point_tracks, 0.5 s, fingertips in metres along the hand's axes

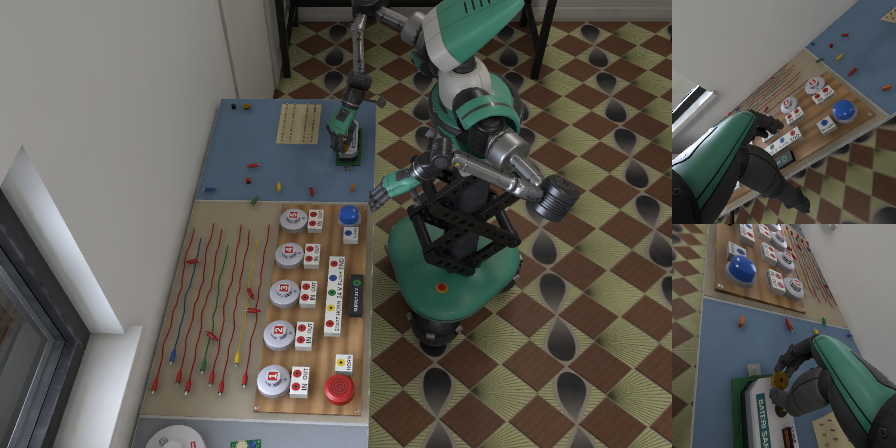R 27 -253 2163, 4 64 77, -62 62 -48, 20, tips 17 29 124, 24 64 125, 6 64 125, -10 43 56, -22 42 51. L 159 -59 1761, 3 64 77, 100 2 -6, 96, tips 15 12 123, 21 -106 124, 4 -106 125, -13 -107 122, -28 -104 102. Base. Camera 1563, -4 -64 -77
0: (342.1, 117.9, 2.070)
1: (347.1, 142.2, 2.173)
2: (339.4, 149.2, 2.153)
3 thumb: (0.017, 0.029, 0.124)
4 index: (0.024, 0.064, 0.125)
5 middle: (0.006, 0.064, 0.125)
6 ring: (-0.010, 0.043, 0.056)
7 little: (-0.022, 0.042, 0.051)
10: (396.4, 169.2, 1.669)
11: (416.6, 201.3, 1.758)
12: (372.9, 200.5, 1.765)
13 thumb: (0.015, 0.012, 0.123)
14 index: (0.021, -0.106, 0.124)
15 middle: (0.004, -0.106, 0.125)
16 ring: (-0.013, -0.107, 0.122)
17 little: (-0.028, -0.104, 0.102)
base: (0.000, 0.000, 0.000)

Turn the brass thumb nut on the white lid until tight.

0: (342.0, 117.7, 2.071)
1: (341.8, 140.4, 2.179)
2: (344.4, 150.6, 2.148)
3 thumb: (0.016, 0.025, 0.124)
4 index: (0.024, 0.068, 0.125)
5 middle: (0.006, 0.070, 0.125)
6 ring: (-0.011, 0.043, 0.055)
10: (396.3, 169.2, 1.670)
11: (416.5, 201.3, 1.759)
12: (372.9, 200.6, 1.766)
